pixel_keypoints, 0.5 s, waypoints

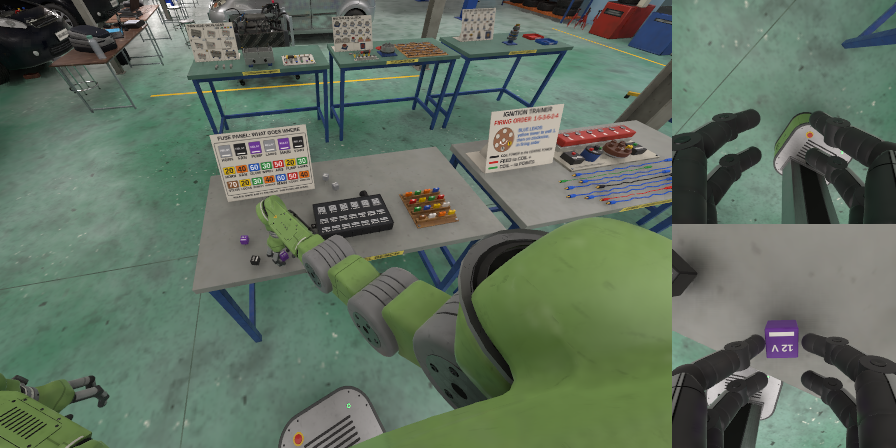R -191 121 930, 0 64 77, 73 -53 44, 30, tips 18 -23 146, 18 23 147, -18 23 147, -18 -23 147. L -588 435 571, 0 64 77, 54 -65 54, 40, tips 18 28 146, 18 -28 146, -18 -28 146, -18 28 146. Base. Head -28 50. Camera 837, 0 -64 -77

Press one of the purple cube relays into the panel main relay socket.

R445521509447552514452545503t500525490i500464483m500465484r500535484 L201771500263755503232800496t500500500i500500501m500500501r500501501 B500500500
